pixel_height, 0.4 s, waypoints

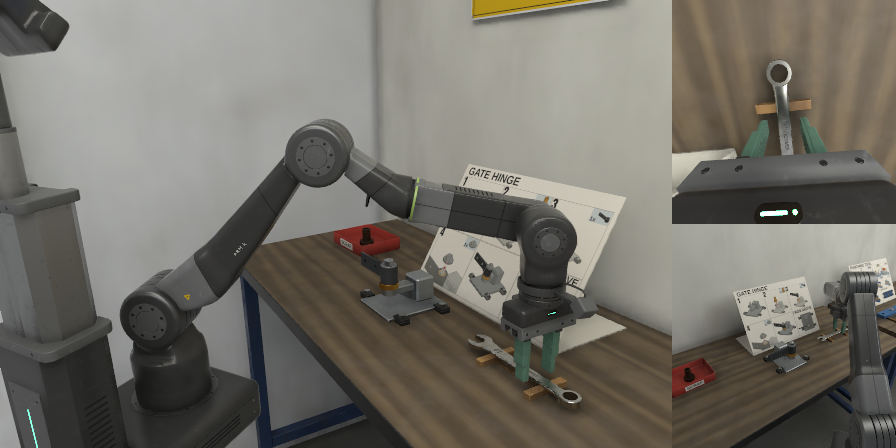R 296 477 746, 0 100 0, -91 0 -42, 44. Base. Camera 507, -1 29 96, 100 5 0

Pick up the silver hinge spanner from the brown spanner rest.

R534373019500500500460 B500500500
